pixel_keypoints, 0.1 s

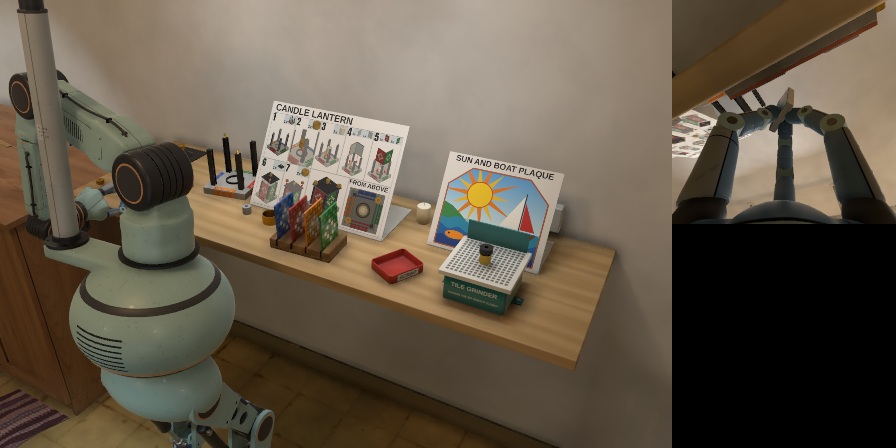R -597 -95 1739, 50 -40 77, -47 -87 -15, 5, tips 0 -14 147, 8 5 144, -6 5 145. Base. Camera 848, -2 -86 -51

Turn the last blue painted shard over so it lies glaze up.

R260471493297453494292447496t500515492i497493497m506486493
